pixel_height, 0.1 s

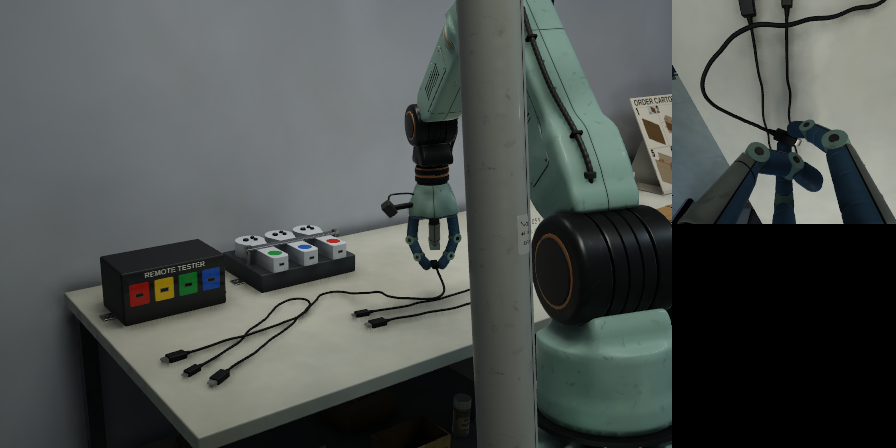R 184 447 1257, 7 100 -3, 8 3 100, 22, tips 0 29 102, 13 6 147, -12 7 147. Base. Camera 525, 0 29 96, 100 -1 0

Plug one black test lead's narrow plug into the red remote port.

R423260076500478504485t500499500i492498496m507500497 B500500500
